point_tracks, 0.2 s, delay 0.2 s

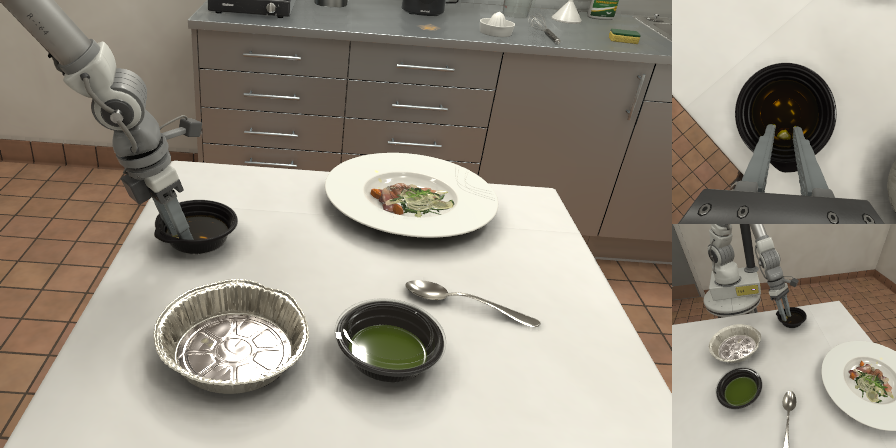R -240 17 966, 15 73 67, 67 42 -61, 26. Camera 555, 7 -85 -52
0: (152.6, 173.6, 0.886)
1: (172.3, 227.7, 0.980)
2: (187.6, 240.6, 0.952)

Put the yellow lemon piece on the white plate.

0: (150.6, 174.2, 0.884)
1: (171.6, 229.2, 0.977)
2: (184.6, 240.3, 0.953)
